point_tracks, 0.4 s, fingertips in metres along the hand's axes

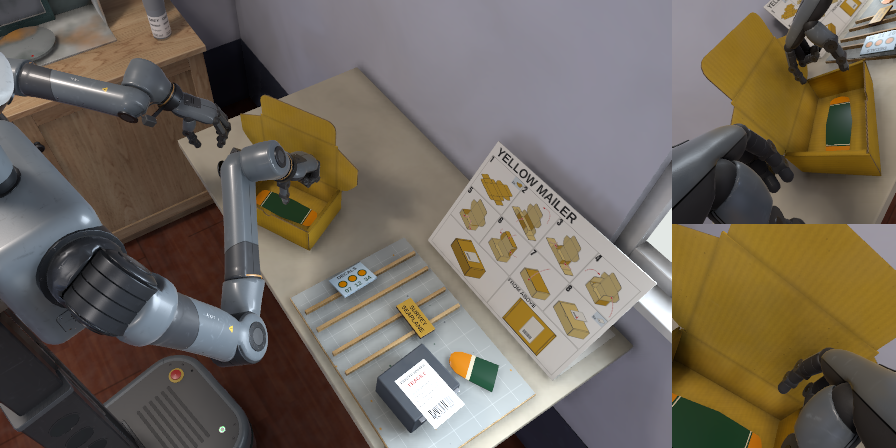R -87 -88 1351, 1 58 82, 62 -65 45, 50, tips 17 1 124, 28 91 125, 6 44 75, -13 40 66. L -308 -200 1401, 1 58 81, -99 14 -9, 36, tips 16 -20 123, 26 -73 124, 6 -73 124, -15 -73 121. Base. Camera 2019, 0 -59 -81
0: (294.4, 150.1, 1.253)
1: (288.0, 194.4, 1.335)
2: (307.2, 176.0, 1.366)
3 thumb: (0.017, 0.001, 0.124)
4 index: (0.028, 0.091, 0.125)
5 middle: (0.006, 0.044, 0.075)
6 ring: (-0.013, 0.040, 0.066)
10: (197.7, 103.2, 1.304)
11: (195.9, 141.9, 1.398)
12: (219.3, 139.0, 1.403)
13 thumb: (0.016, -0.020, 0.123)
14 index: (0.026, -0.073, 0.124)
15 middle: (0.006, -0.073, 0.124)
16 ring: (-0.015, -0.073, 0.121)
base: (0.000, 0.000, 0.000)

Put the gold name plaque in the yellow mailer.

0: (322.4, 169.2, 1.200)
1: (314.5, 214.6, 1.282)
2: (332.9, 194.5, 1.314)
5 middle: (0.006, 0.044, 0.074)
10: (197.7, 103.3, 1.303)
11: (195.9, 142.0, 1.398)
12: (219.3, 139.1, 1.403)
